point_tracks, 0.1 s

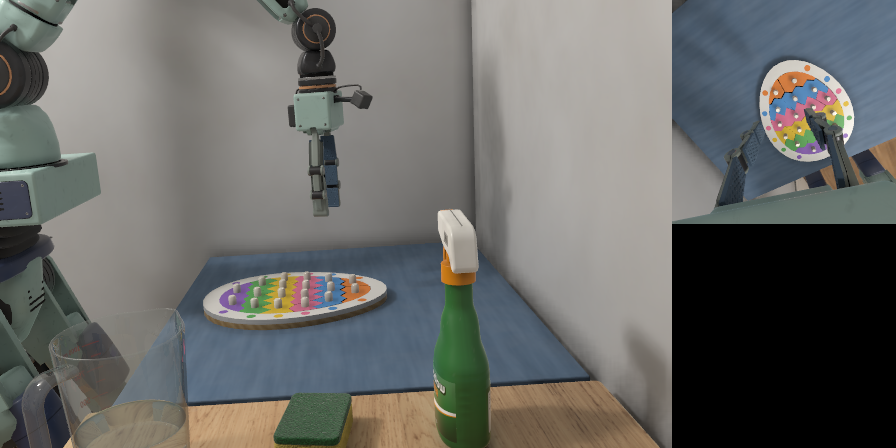R -16 -41 1156, 8 97 21, -24 22 -95, 70. Base. Camera 373, -6 -98 -21
0: (320.1, 128.6, 1.131)
1: (332.0, 194.1, 1.198)
2: (318.8, 204.0, 1.114)
base: (0.000, 0.000, 0.000)

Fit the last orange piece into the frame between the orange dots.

0: (312.8, 110.3, 1.124)
1: (324.7, 177.4, 1.191)
2: (310.8, 185.9, 1.106)
